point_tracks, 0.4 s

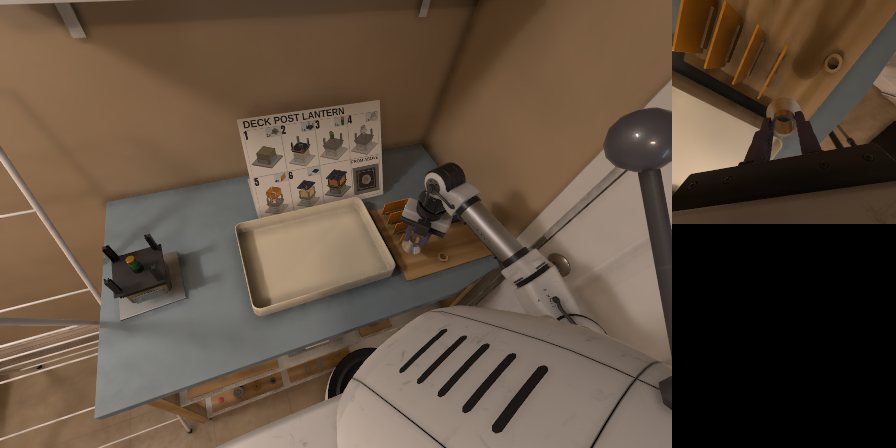R 213 41 849, -8 59 80, 90 38 -19, 31. Base. Camera 789, 9 -59 -80
0: (428.2, 210.5, 0.753)
1: (405.1, 234.6, 0.854)
2: (423.0, 242.0, 0.844)
base: (0.000, 0.000, 0.000)

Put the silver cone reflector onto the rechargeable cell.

0: (387.8, 207.7, 0.718)
1: (373.9, 235.6, 0.816)
2: (381.4, 238.8, 0.812)
